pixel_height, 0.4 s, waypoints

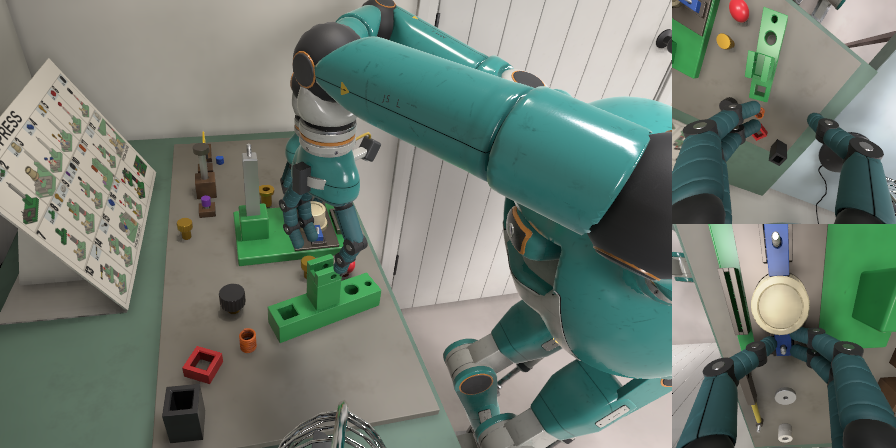R -27 539 776, -2 100 0, -98 -2 -22, 13, tips 0 -16 145, 12 14 146, -12 14 146. L 3 393 465, 0 100 1, 66 1 -75, 52, tips 0 35 146, 12 -34 147, -12 -34 147. Base. Camera 599, 3 61 80, 100 -5 0

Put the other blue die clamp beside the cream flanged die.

R307200060500500500511t500493500i500507500m500508500 L321247205500500500501t500500500i500500500m500500500 B500500500
